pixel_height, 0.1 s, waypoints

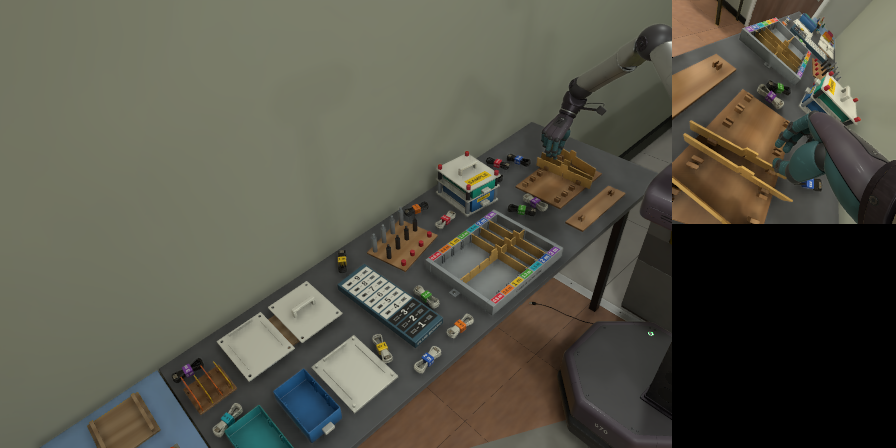R 648 1198 1612, 1 100 1, -78 1 -63, 15, tips 15 32 124, 23 62 126, 6 62 125, -10 41 66, -21 40 59. Base. Camera 1298, -8 66 74, 99 12 0

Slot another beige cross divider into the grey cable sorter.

R556152099500500500499t499500500i500500500m501501500r500500499l499500499 B500500500
